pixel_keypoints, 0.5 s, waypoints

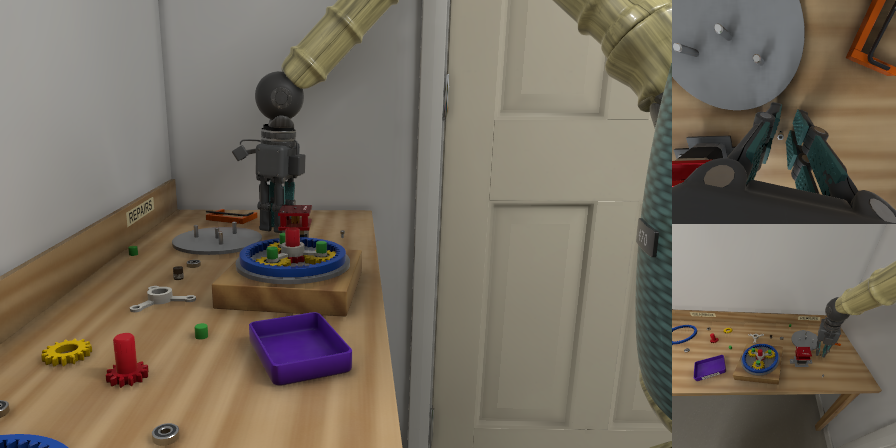R -113 -6 1090, -5 96 27, 33 -24 91, 19. Camera 295, 0 -97 -25

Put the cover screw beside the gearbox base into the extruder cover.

R441400500438495508442492493
